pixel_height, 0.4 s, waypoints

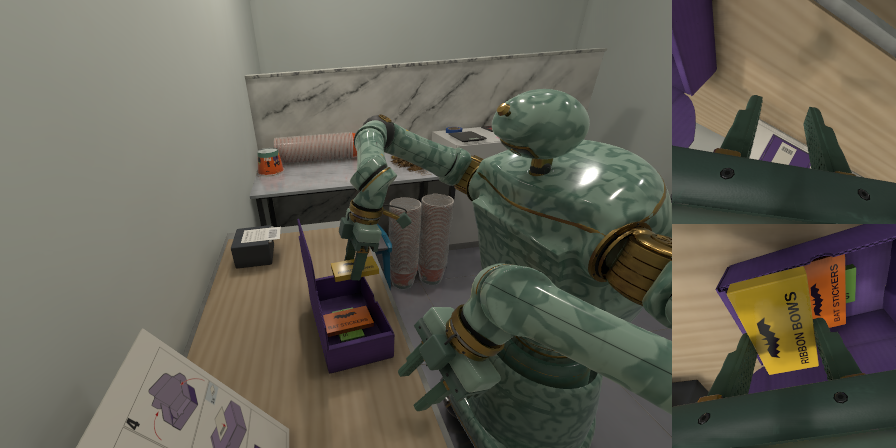R 10 430 596, -24 97 -4, 20 1 -98, 53. L 91 454 315, -49 87 8, 30 25 -92, 41. Base. Camera 567, -3 47 88, 100 6 0

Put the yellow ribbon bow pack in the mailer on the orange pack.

R343296096499496501498 L414385113500500500500 B500500500
